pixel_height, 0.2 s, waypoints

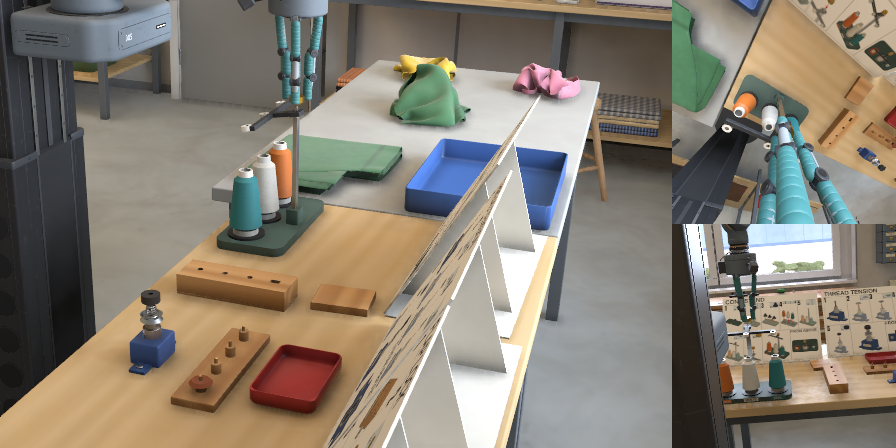R -55 423 1659, 0 100 0, 83 0 -55, 25. Base. Camera 682, 1 37 93, 100 -3 0

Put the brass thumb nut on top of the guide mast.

R295094255501500499475 B500500500
